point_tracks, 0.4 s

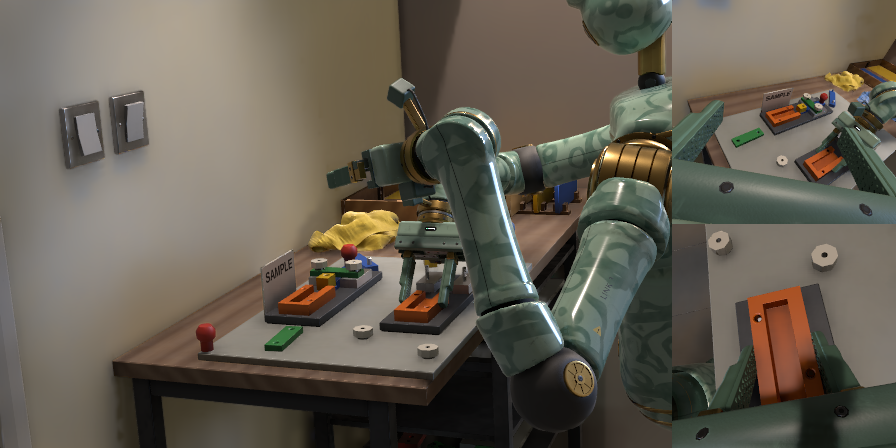R 135 114 1724, -20 90 -40, -92 -3 39, 52. L 51 -66 1461, -44 10 89, 88 -16 45, 110. Base. Camera 1394, -7 -97 -22
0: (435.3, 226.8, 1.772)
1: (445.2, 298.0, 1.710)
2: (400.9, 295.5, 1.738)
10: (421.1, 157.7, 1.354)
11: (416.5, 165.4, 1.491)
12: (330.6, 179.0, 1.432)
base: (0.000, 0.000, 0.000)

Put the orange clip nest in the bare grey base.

0: (435.7, 233.5, 1.776)
1: (442.5, 304.7, 1.717)
2: (404.4, 302.5, 1.741)
10: (420.8, 157.8, 1.355)
11: (416.3, 165.5, 1.491)
12: (330.3, 179.2, 1.433)
